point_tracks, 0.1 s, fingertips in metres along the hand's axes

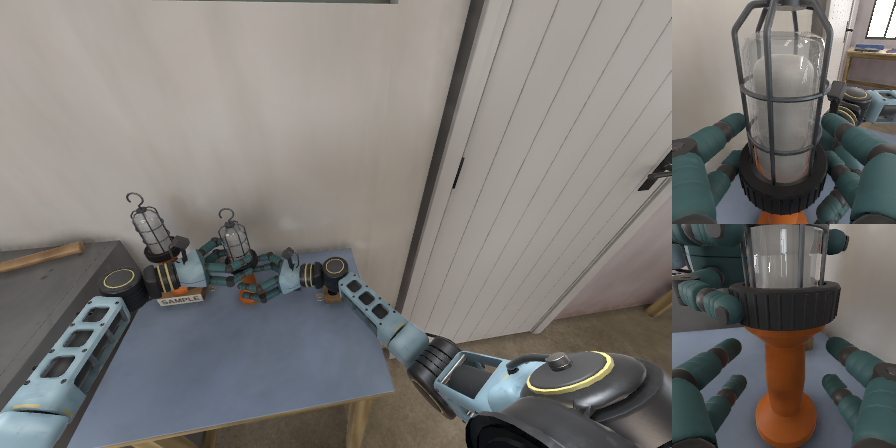R -220 136 650, -100 4 7, 3 -61 79, 69, tips 18 -43 131, 19 43 131, -19 43 131, -19 -42 131. L -229 76 606, 80 -23 55, 59 50 -64, 61, tips 19 39 131, 19 -39 131, -19 -42 131, -19 41 131. Base. Camera 581, 0 -79 -61
0: (295.8, 274.5, 0.642)
1: (244.6, 289.9, 0.615)
2: (255.0, 263.1, 0.686)
3 thumb: (0.018, -0.043, 0.131)
4 index: (0.019, 0.043, 0.131)
5 middle: (-0.019, 0.043, 0.131)
6 ring: (-0.019, -0.042, 0.131)
10: (183.3, 271.4, 0.540)
11: (245.8, 264.7, 0.580)
12: (234.2, 245.2, 0.632)
13 thumb: (0.019, 0.039, 0.131)
14 index: (0.019, -0.039, 0.131)
15 middle: (-0.019, -0.042, 0.131)
16 ring: (-0.019, 0.041, 0.131)
base: (0.000, 0.000, 0.000)

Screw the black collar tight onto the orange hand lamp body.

0: (306.1, 279.4, 0.628)
1: (253.9, 291.6, 0.610)
2: (266.6, 264.3, 0.681)
3 thumb: (0.018, -0.044, 0.131)
4 index: (0.019, 0.044, 0.131)
5 middle: (-0.019, 0.044, 0.131)
6 ring: (-0.019, -0.044, 0.131)
10: (182.5, 266.2, 0.550)
11: (243.6, 265.2, 0.578)
12: (236.4, 244.1, 0.635)
13 thumb: (0.019, 0.038, 0.131)
15 middle: (-0.019, -0.004, 0.123)
16 ring: (-0.019, 0.002, 0.121)
